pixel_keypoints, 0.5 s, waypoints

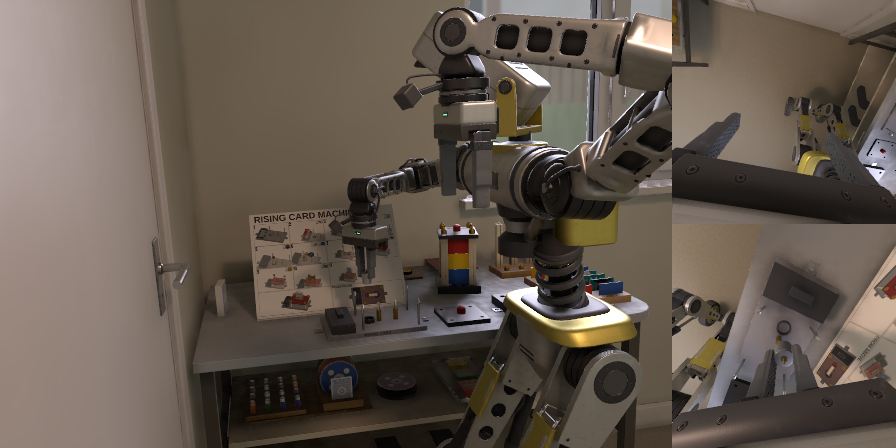R 76 122 1412, 6 98 19, -72 -9 69, 22. L 176 -43 775, 5 98 19, -15 -18 97, 110. Base. Camera 1293, -6 -98 -19

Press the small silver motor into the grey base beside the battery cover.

R529550511533619516528617505 L625319500 B500500500
